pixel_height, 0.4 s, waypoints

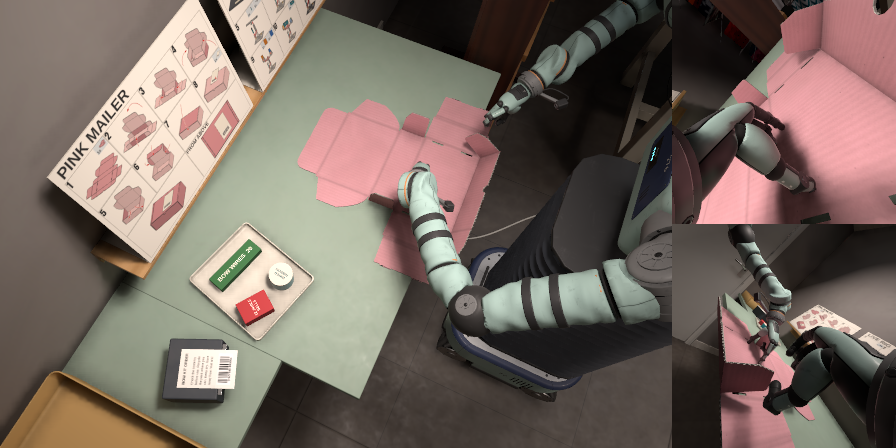R 381 1080 731, -46 83 -31, -69 -56 -45, 27, tips 13 12 91, 13 67 92, 5 37 62. L 212 1165 610, 0 100 3, -19 3 -98, 54, tips 13 9 102, 13 -79 106, 5 -37 63. Base. Camera 1178, 1 92 40, 100 -1 0

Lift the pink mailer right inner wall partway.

R495118052502535498501t501499500i500500500m501500500 L416188003500499500486t504496501i501505500m500500500 B499500500
